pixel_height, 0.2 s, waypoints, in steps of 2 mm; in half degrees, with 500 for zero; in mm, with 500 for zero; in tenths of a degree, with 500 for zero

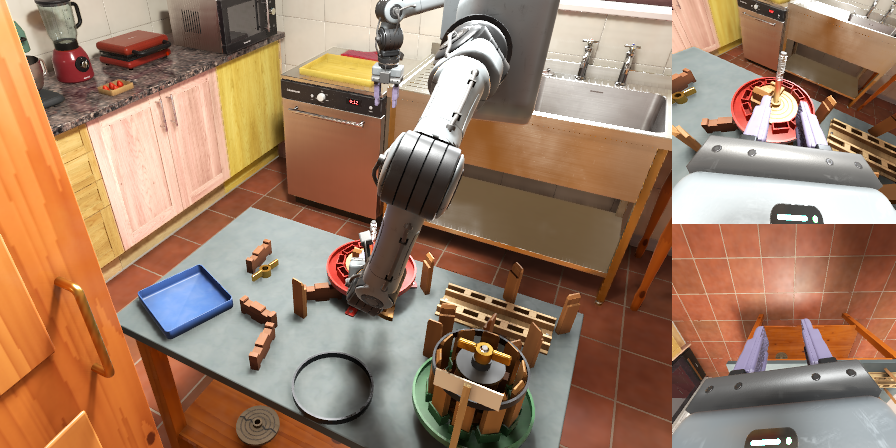R 168 629 1601, 0 100 0, 95 0 -32, 48. L 89 725 893, 12 35 93, 99 0 -13, 37. Base. Camera 1731, 0 58 82, 100 0 0

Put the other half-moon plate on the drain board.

R385101551 L381271493511512498500 B500500500
